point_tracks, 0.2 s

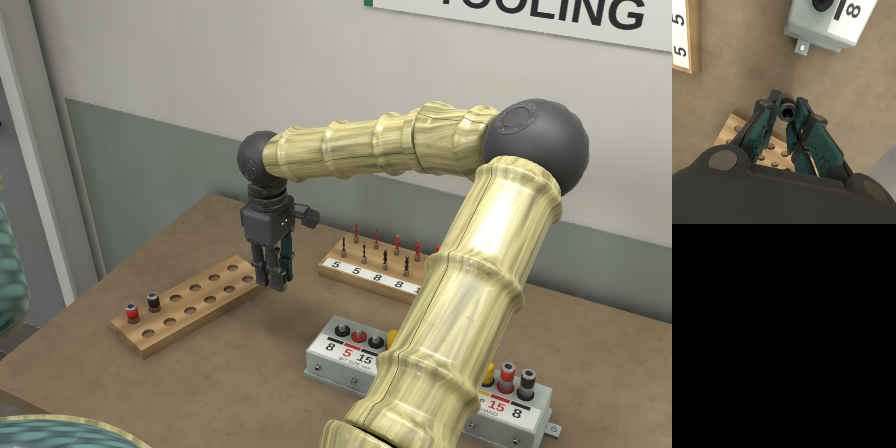R -108 87 1317, 2 82 56, -47 51 -72, 19. Base. Camera 942, -2 -83 -56
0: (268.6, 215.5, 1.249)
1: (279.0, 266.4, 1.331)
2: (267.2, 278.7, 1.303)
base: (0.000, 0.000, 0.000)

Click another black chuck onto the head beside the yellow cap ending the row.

0: (296.0, 220.1, 1.223)
1: (302.5, 275.1, 1.297)
2: (296.6, 281.6, 1.283)
